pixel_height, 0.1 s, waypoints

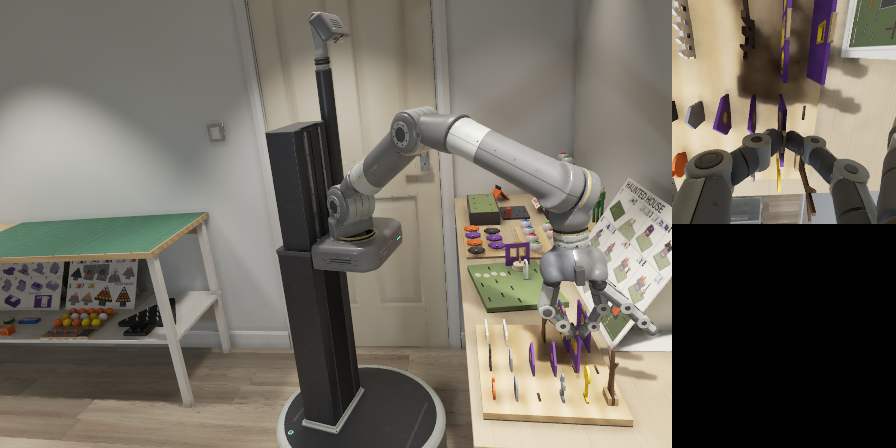R 402 538 841, 7 100 -2, 97 -8 -21, 0, tips 0 -13 175, 30 115 165, 0 9 178, -30 119 162. Base. Camera 649, -4 31 95, 99 12 0

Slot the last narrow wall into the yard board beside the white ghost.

R574284196500500499500t500511495i500489507m500481491r500485510 B500500500
